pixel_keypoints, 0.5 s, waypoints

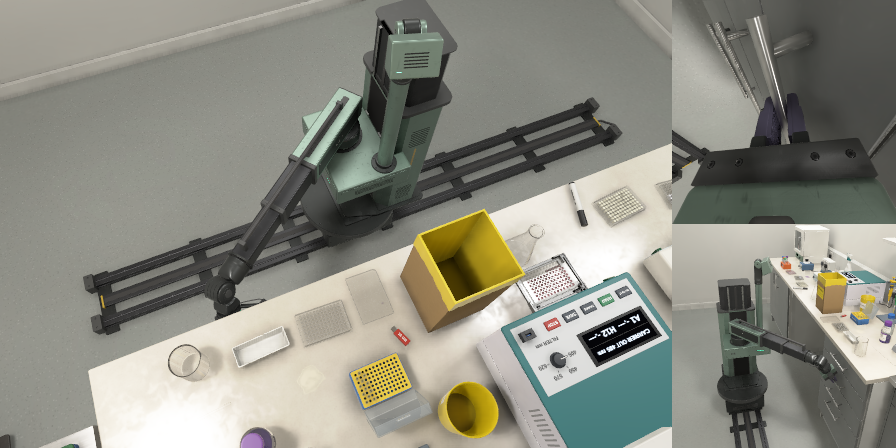R -287 337 1370, 20 82 53, 33 45 -83, 12. Base. Camera 1418, 2 -43 -90

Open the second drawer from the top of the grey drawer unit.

R375540554387582548387587555 B500500500
